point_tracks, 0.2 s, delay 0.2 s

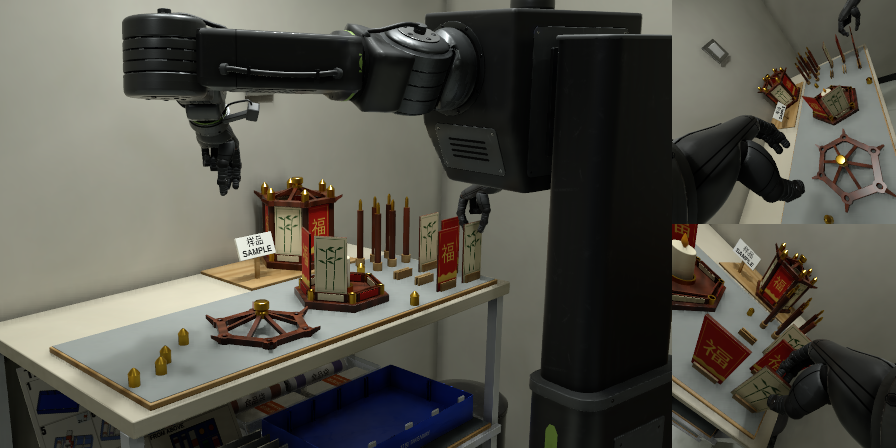R 297 5 1688, 1 98 21, -71 -14 69, 22, tips 13 22 104, 20 56 106, 5 57 105, -8 34 55, -18 33 50. L -181 -64 1310, 1 98 22, -9 22 -97, 43, tips 12 -11 104, 20 -67 105, 6 -67 105, -8 -34 55, -18 -33 50. Base. Camera 507, 0 -98 -22
0: (474.5, 170.2, 1.662)
1: (481.1, 226.9, 1.673)
2: (464.9, 224.1, 1.702)
3: (0.013, 0.022, 0.104)
4: (0.020, 0.056, 0.106)
5: (0.005, 0.057, 0.105)
6: (-0.008, 0.034, 0.055)
7: (-0.018, 0.033, 0.050)
10: (224.2, 112.3, 1.284)
11: (222.5, 188.0, 1.279)
12: (230.9, 181.4, 1.341)
13: (0.012, -0.011, 0.104)
14: (0.020, -0.067, 0.105)
15: (0.006, -0.067, 0.105)
16: (-0.008, -0.034, 0.055)
17: (-0.018, -0.033, 0.050)
base: (0.000, 0.000, 0.000)

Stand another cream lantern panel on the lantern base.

0: (474.3, 171.6, 1.663)
1: (480.5, 228.2, 1.675)
2: (464.9, 225.4, 1.703)
3: (0.013, 0.025, 0.104)
4: (0.019, 0.055, 0.106)
5: (0.005, 0.056, 0.105)
6: (-0.008, 0.034, 0.056)
7: (-0.018, 0.032, 0.050)
10: (224.1, 112.4, 1.284)
11: (222.5, 188.0, 1.280)
12: (230.9, 181.4, 1.341)
13: (0.013, -0.012, 0.104)
